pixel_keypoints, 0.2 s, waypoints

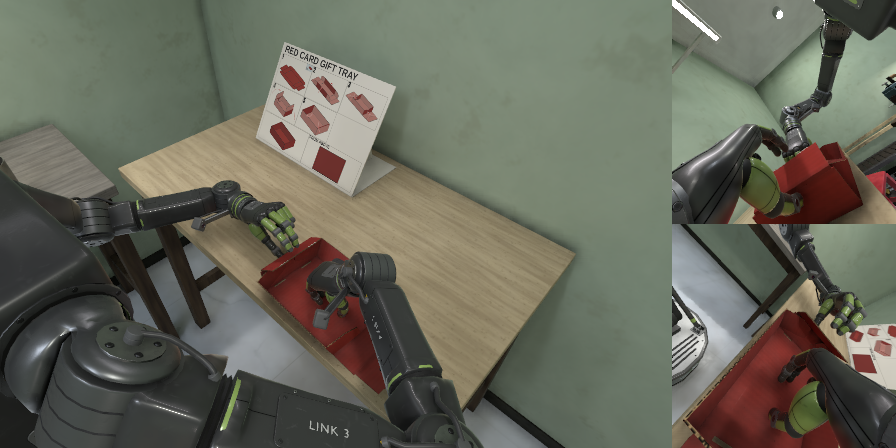R -11 165 844, 10 65 76, -74 -46 50, 41, tips 15 19 124, 22 70 123, 6 81 125, -10 41 65, -21 40 58. L -105 55 866, 63 77 -7, -36 37 86, 61, tips 15 -8 124, 23 -84 125, 6 -85 125, -10 -40 66, -22 -39 59. Base. Camera 1538, 0 -72 -69

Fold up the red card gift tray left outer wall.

R487577509507640503482612510t500494501i501510502m500499500r500500500l500500500 L415472500445545498454531509t500491500i500504500m500503500r500499498l501500499 B500500500
